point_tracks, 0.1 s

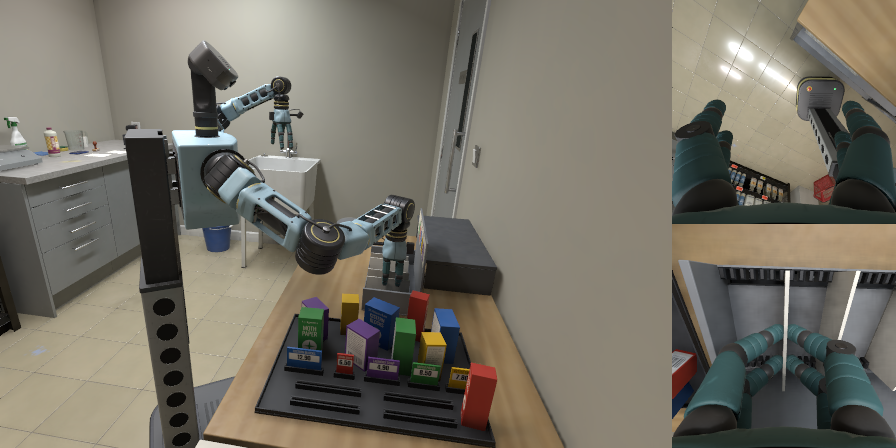R 161 164 1071, -4 94 35, 13 -34 93, 0, tips 19 -6 131, 19 8 131, -19 7 131, -19 -7 130. L -222 -329 1500, -4 94 34, 42 33 -84, 112, tips 19 66 131, 19 -66 131, -19 -66 131, -19 66 131. Base. Camera 1431, 4 -94 -34
0: (394.3, 241.6, 1.029)
1: (390.3, 281.1, 1.062)
2: (390.2, 277.8, 1.081)
3: (0.019, -0.006, 0.131)
4: (0.019, 0.008, 0.131)
5: (-0.019, 0.007, 0.131)
6: (-0.019, -0.007, 0.130)
10: (280.5, 111.7, 1.460)
11: (285.7, 144.7, 1.445)
12: (276.0, 140.2, 1.556)
13: (0.019, 0.066, 0.131)
14: (0.019, -0.066, 0.131)
15: (-0.019, -0.066, 0.131)
16: (-0.019, 0.066, 0.131)
base: (0.000, 0.000, 0.000)

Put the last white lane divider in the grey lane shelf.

0: (394.0, 242.2, 1.030)
1: (390.1, 281.6, 1.063)
2: (390.0, 278.2, 1.082)
3: (0.019, -0.005, 0.131)
4: (0.019, 0.007, 0.130)
5: (-0.019, 0.006, 0.130)
6: (-0.019, -0.006, 0.130)
10: (280.5, 111.7, 1.459)
11: (285.7, 144.7, 1.444)
12: (276.0, 140.1, 1.556)
